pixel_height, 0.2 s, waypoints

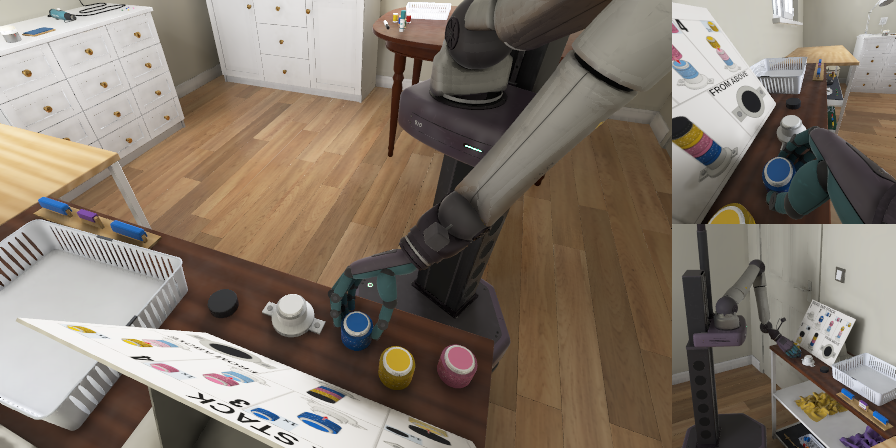R 25 494 309, -25 76 -60, -92 0 40, 45, tips 15 14 125, 21 75 126, 4 74 125, -12 69 122, -28 71 109. Base. Camera 525, -1 67 74, 100 1 0

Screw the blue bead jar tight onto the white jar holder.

R356322031500500500484t501519497i500491498m500496499r500500500l500501500 B500500500
